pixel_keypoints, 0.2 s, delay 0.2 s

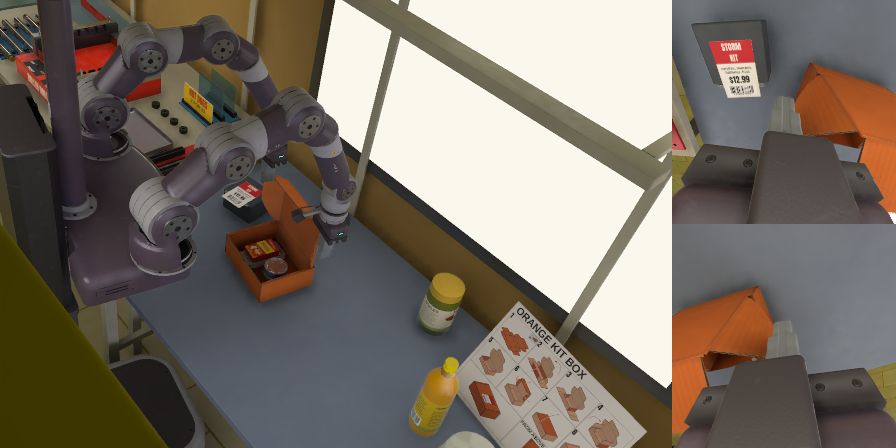R -29 71 1702, -17 73 66, 44 66 -61, 0. L -193 -128 1883, -17 74 65, 62 60 -51, 0. Base. Camera 1358, 17 -74 -65

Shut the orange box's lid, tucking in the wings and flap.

R488474513 L441389488437444489433438489 B500500500
